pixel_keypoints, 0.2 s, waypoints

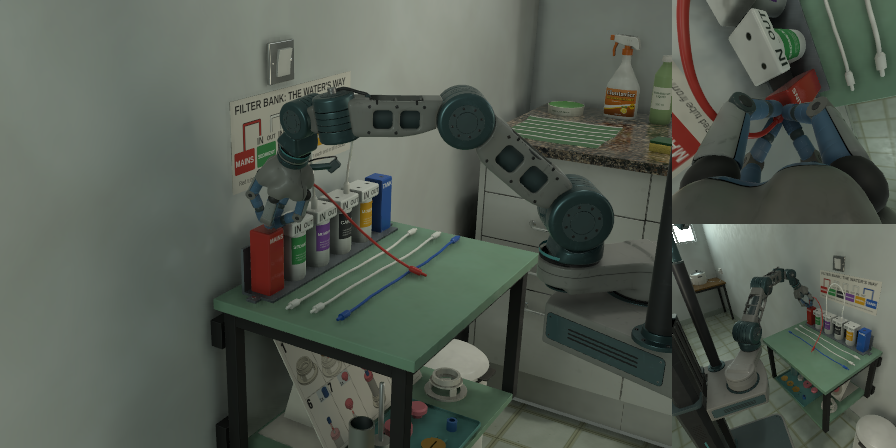R -125 -9 1647, -28 69 67, -34 58 -74, 6, tips 0 -16 155, 8 0 155, 0 9 155, -18 0 157. Camera 719, 1 -94 -34

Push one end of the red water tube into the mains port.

R449435504437498502434506505t500524485i467500472m500465471r539500471
